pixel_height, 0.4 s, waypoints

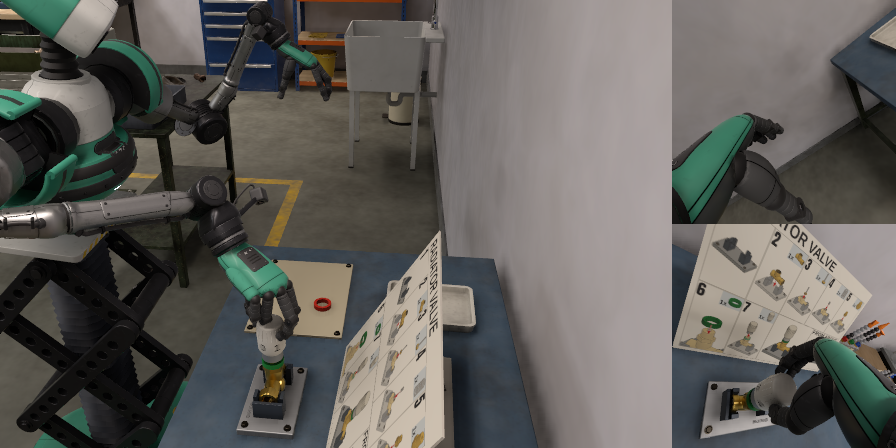R -102 573 721, 2 100 -6, 82 -5 -58, 36, tips 12 20 124, 25 70 125, 7 71 125, -10 43 56, -22 42 51. L -84 427 1469, 0 100 0, -99 0 11, 96, tips 15 12 123, 21 -106 124, 4 -106 125, -13 -107 122, -28 -104 102. Base. Camera 726, 0 48 88, 100 0 0

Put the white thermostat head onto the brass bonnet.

R271325152498602500485t503520496i498493499m500489497r500500500l501499501 L303095299500500500500 B500500500
